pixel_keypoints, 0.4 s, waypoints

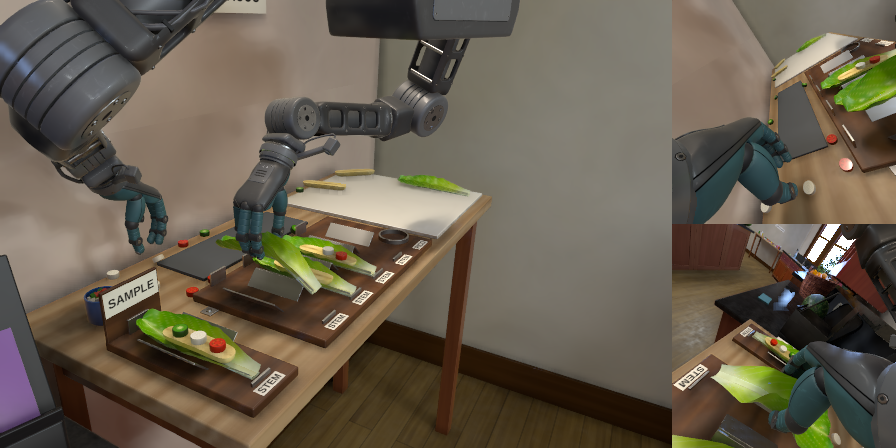R -119 36 882, -2 93 37, -50 31 -81, 35, tips 15 19 124, 24 71 125, 6 68 126, -10 41 65. L -340 31 948, -1 93 37, -27 35 -90, 30, tips 15 -24 125, 24 -69 126, 7 -70 126, -10 -40 66. Base. Camera 479, 2 -93 -37

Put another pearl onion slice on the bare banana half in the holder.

R428442509438535506421551511t500501499m500499500r500500500 L304429500303533497321516502t500500500m500500500r500500500 B500500500
